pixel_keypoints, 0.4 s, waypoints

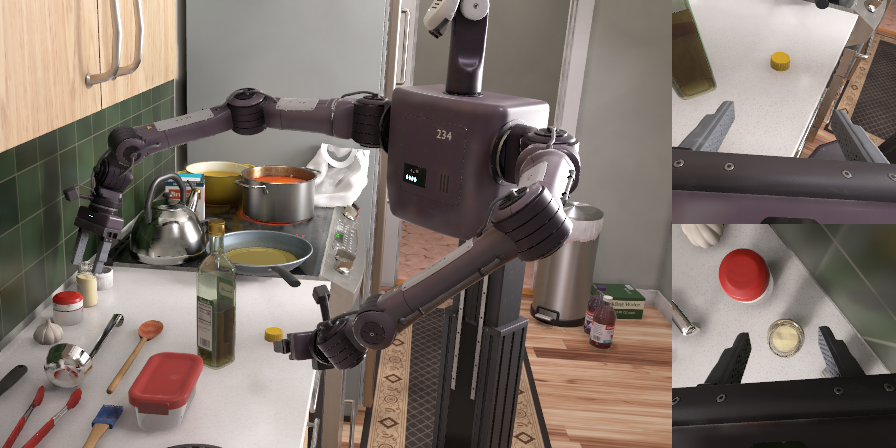R -558 89 1701, -28 96 0, -78 -23 58, 67. L -58 225 1432, -33 14 93, 94 -5 34, 97. Camera 718, 5 -95 -30

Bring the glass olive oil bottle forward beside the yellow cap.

R267480500264564500241549500 L489676500498671500439681500
